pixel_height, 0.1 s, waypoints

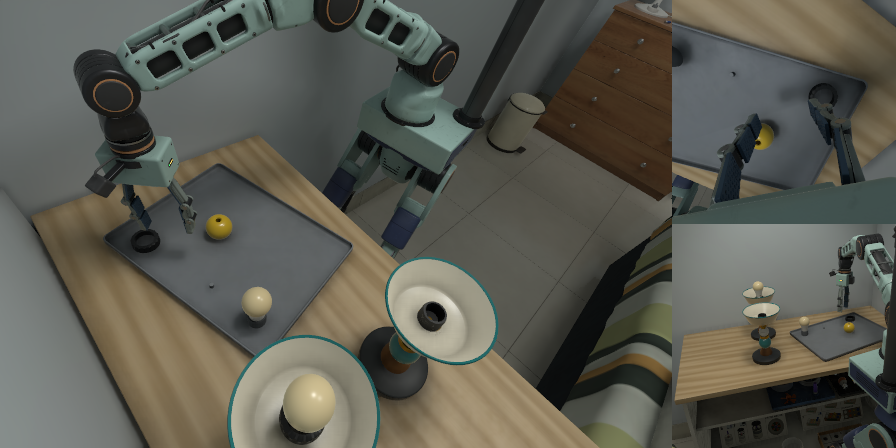R -239 555 437, 7 100 0, -100 7 3, 74. Camera 667, 13 75 65, 99 -17 0

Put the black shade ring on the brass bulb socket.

R148223082499490506500
